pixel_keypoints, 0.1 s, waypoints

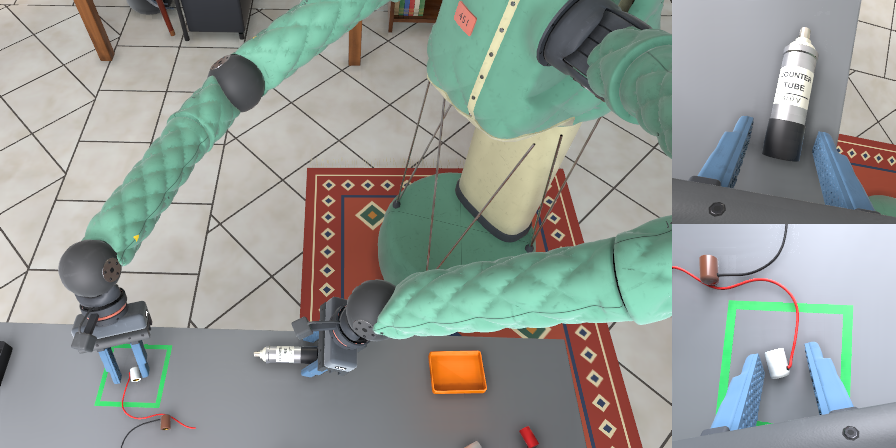R -350 252 937, 12 88 45, -97 20 -13, 36. L -44 224 948, -50 48 73, 2 -83 56, 52. Camera 933, -1 -56 -83

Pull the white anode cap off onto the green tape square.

R273633499312712499278724498 L510658499474663499472722499
